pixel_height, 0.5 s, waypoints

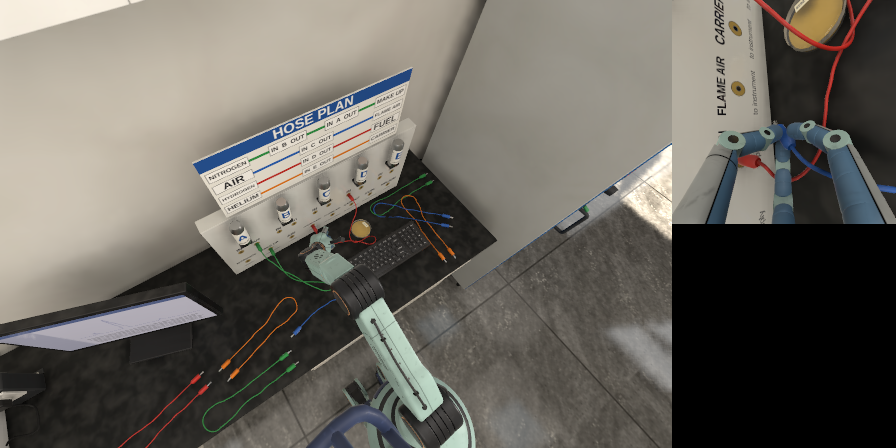R -30 1163 551, 17 71 69, -17 71 -69, 9, tips 0 -11 145, 12 6 145, -13 6 147. Base. Camera 1216, 1 89 46, 100 -1 0

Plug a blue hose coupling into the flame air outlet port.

R315247036500530500491t500511495i486493492m518491490 B500500500
